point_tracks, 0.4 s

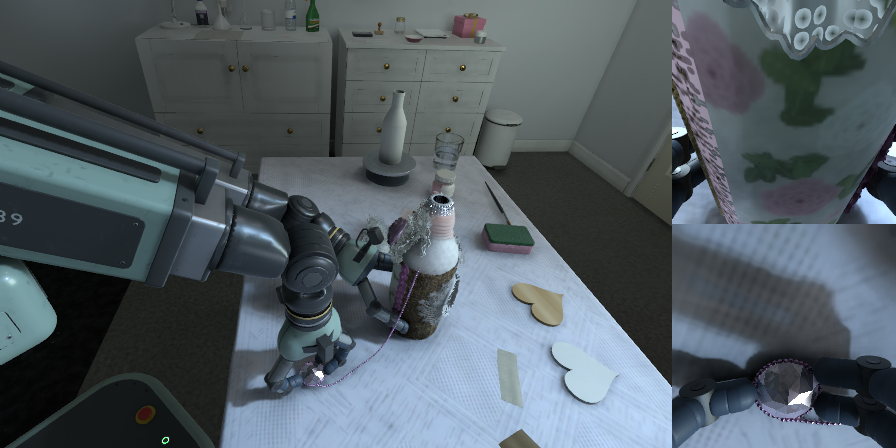R -38 230 560, -2 79 61, 81 -35 48, 32, tips 0 -24 129, 12 24 130, -12 25 130. L 127 133 632, 80 60 -8, -46 52 -72, 88, tips 0 54 146, 12 -51 147, -12 -51 147. Camera 1274, 4 -80 -60
0: (308.1, 325.8, 0.486)
1: (295.1, 384.0, 0.547)
2: (323.8, 365.4, 0.572)
3: (0.000, -0.024, 0.129)
4: (0.012, 0.024, 0.130)
5: (-0.012, 0.025, 0.130)
10: (353.2, 258.2, 0.641)
11: (398.7, 323.0, 0.593)
12: (418.7, 280.8, 0.670)
13: (0.000, 0.054, 0.146)
14: (0.012, -0.051, 0.147)
15: (-0.012, -0.051, 0.147)

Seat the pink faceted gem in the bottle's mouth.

0: (307.7, 323.9, 0.483)
1: (295.6, 382.1, 0.545)
2: (322.6, 364.6, 0.568)
3: (0.000, -0.023, 0.129)
4: (0.012, 0.023, 0.129)
5: (-0.012, 0.023, 0.130)
10: (353.3, 258.2, 0.641)
11: (400.4, 319.6, 0.598)
12: (417.5, 283.4, 0.665)
13: (0.000, 0.046, 0.146)
14: (0.012, -0.042, 0.147)
15: (-0.012, -0.043, 0.147)
